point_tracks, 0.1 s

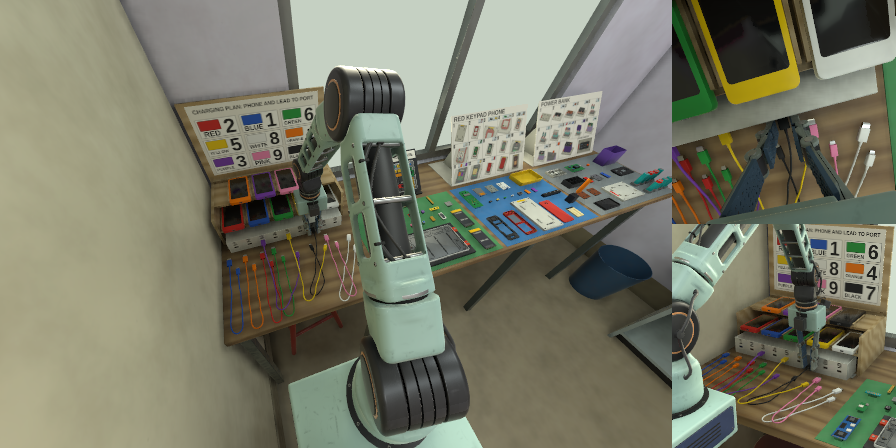R -84 17 887, -2 62 79, 95 -24 21, 22. Base. Camera 709, 0 -68 -74
0: (310.2, 205.7, 0.793)
1: (306.5, 229.2, 0.883)
2: (317.6, 226.4, 0.892)
base: (0.000, 0.000, 0.000)

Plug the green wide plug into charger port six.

0: (310.0, 204.6, 0.790)
1: (305.3, 228.5, 0.878)
2: (318.6, 225.2, 0.889)
